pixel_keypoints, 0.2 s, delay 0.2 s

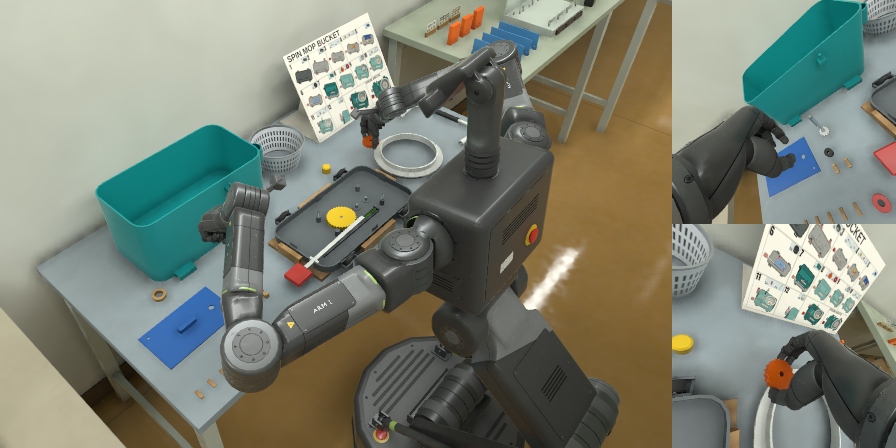R 108 -267 1776, 0 70 71, -32 -67 67, 44, tips 15 14 124, 24 73 125, 6 74 125, -10 42 56, -22 42 51. L -238 42 1263, 0 71 71, 76 46 -46, 8, tips 15 -31 124, 15 -64 126, 7 -44 74, -10 -40 66, -21 -39 59. Base. Camera 1848, 0 -71 -71

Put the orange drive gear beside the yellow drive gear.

R529351453530407458525393453t501518497i499490498m500491497r500499500l500500500 L386468500399532499388521501t500500500i500501500m500500500r500500500l500500500
